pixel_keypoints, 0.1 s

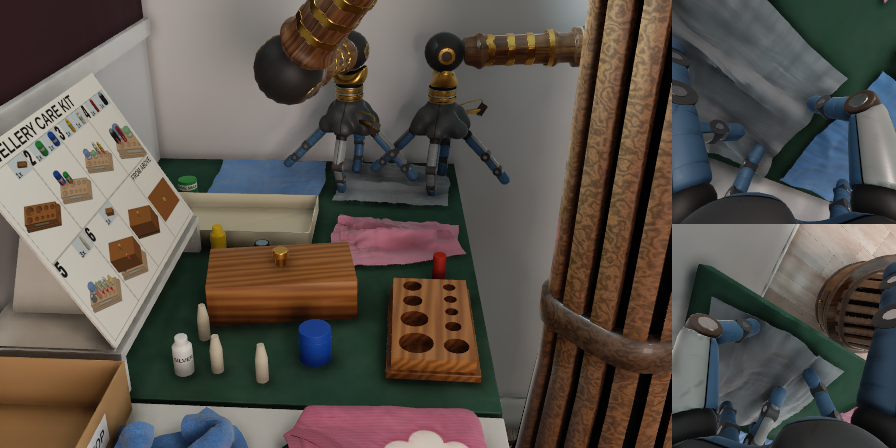R 226 -100 1644, 1 90 44, -30 42 -85, 97, tips 0 -59 178, 146 0 158, 0 57 178, -142 0 161. L 30 -109 1665, 1 90 44, -30 42 -86, 95, tips 0 57 179, 145 0 158, 0 -58 179, -145 0 159. Base. Camera 652, -1 -90 -44

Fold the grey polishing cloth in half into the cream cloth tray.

R603357500604418502595448499t500502500i499500501m500498501r496500497 L512353500504445497520413504t500507501i501500500m500494501r499500499 B500500500
